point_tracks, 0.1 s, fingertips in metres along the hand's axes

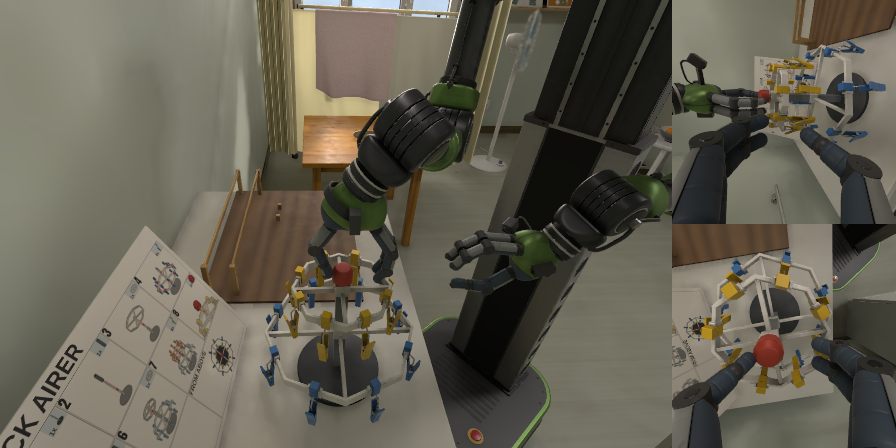R 27 71 580, 2 82 58, 100 -1 -2, 60, tips 0 -40 145, 12 38 147, -12 38 146. L 200 76 606, -97 23 9, 24 78 58, 34, tips 0 26 145, 12 -25 147, -12 -25 147. Base. Camera 662, 3 -81 -58
0: (353.1, 203.5, 0.511)
1: (326.5, 269.0, 0.581)
2: (378.3, 268.7, 0.579)
3 thumb: (0.000, -0.040, 0.145)
4 index: (0.012, 0.038, 0.147)
5 middle: (-0.012, 0.038, 0.146)
10: (533.2, 253.3, 0.595)
11: (458.9, 281.4, 0.622)
12: (457.2, 257.9, 0.590)
13 thumb: (0.000, 0.026, 0.145)
14 index: (0.012, -0.025, 0.147)
15 middle: (-0.012, -0.025, 0.147)
base: (0.000, 0.000, 0.000)

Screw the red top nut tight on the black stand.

0: (359.3, 199.5, 0.519)
1: (333.2, 265.8, 0.588)
2: (383.9, 263.1, 0.589)
3 thumb: (0.000, -0.038, 0.145)
10: (533.1, 253.3, 0.595)
11: (458.8, 281.5, 0.622)
12: (457.0, 257.8, 0.590)
15 middle: (-0.012, -0.025, 0.146)
